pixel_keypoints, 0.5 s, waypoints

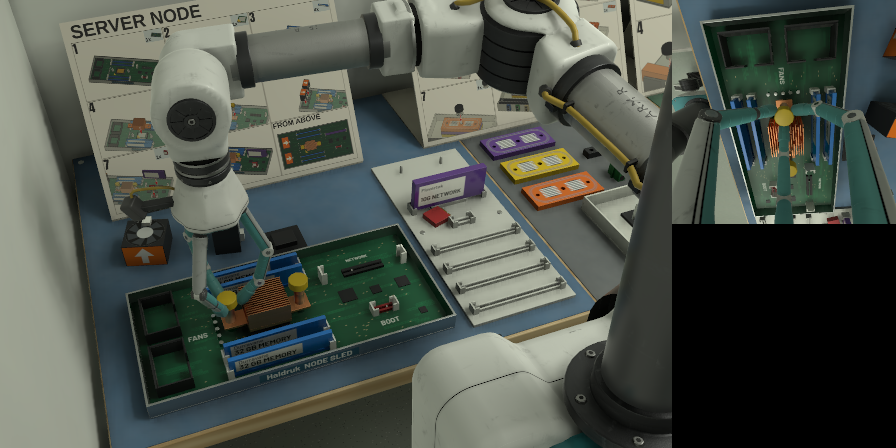R -137 95 906, 2 75 67, 26 -65 72, 20, tips 0 -17 199, 15 9 199, -14 8 199. Camera 1575, -2 -75 -66

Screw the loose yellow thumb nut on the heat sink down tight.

R378504501380610516401608485t500513496i482491494m517489493
